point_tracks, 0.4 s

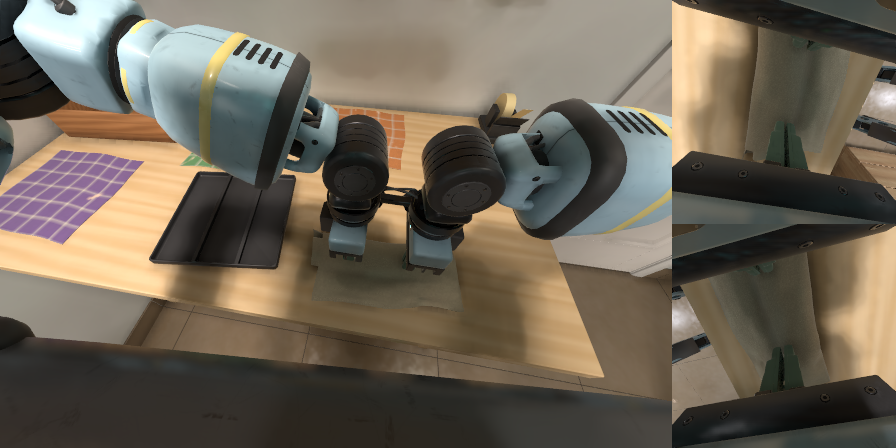R 129 65 420, 1 57 82, 18 -81 56, 4. L 24 50 431, 1 58 81, -19 80 -57, 2. Base. Head 5 55. Camera 431, 0 -57 -82
0: (430.6, 220.2, 0.321)
1: (408.5, 266.0, 0.413)
2: (408.6, 253.8, 0.426)
10: (351.6, 208.8, 0.334)
11: (347.5, 256.1, 0.425)
12: (349.4, 245.4, 0.438)
base: (0.000, 0.000, 0.000)
head: (0.087, 0.961)

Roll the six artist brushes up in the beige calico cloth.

0: (429.3, 223.5, 0.328)
1: (407.8, 268.7, 0.418)
2: (407.9, 255.2, 0.433)
10: (351.3, 212.1, 0.340)
11: (347.2, 258.9, 0.430)
12: (349.4, 246.5, 0.445)
